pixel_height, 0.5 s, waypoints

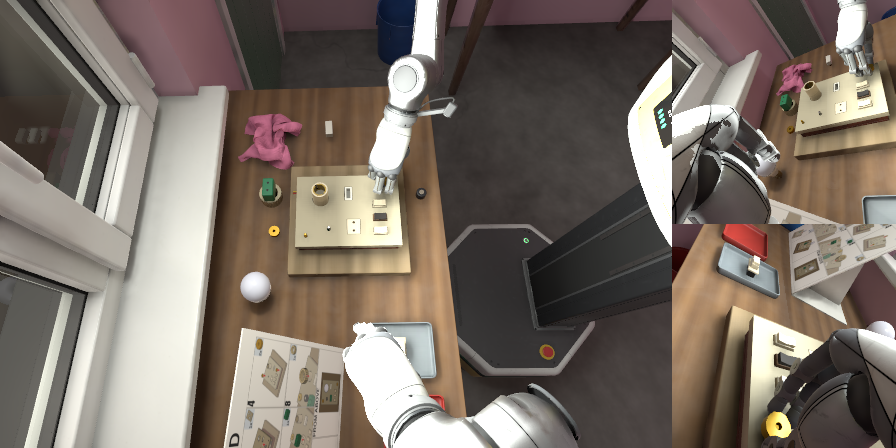R 95 787 418, -1 100 1, -41 1 -91, 16, tips 16 34 134, 25 68 135, 6 65 135, -11 44 64. L 47 582 22, 0 100 -1, 51 -1 -86, 73, tips 9 10 133, 16 -111 135, 7 -47 80, -11 -43 71. Base. Camera 871, -3 93 37, 100 3 0

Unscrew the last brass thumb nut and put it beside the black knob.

R387180084500390498485t500516495i499490497m500493497r500501497 L380366288500500500499t500499500i500498500m500500500r500500500
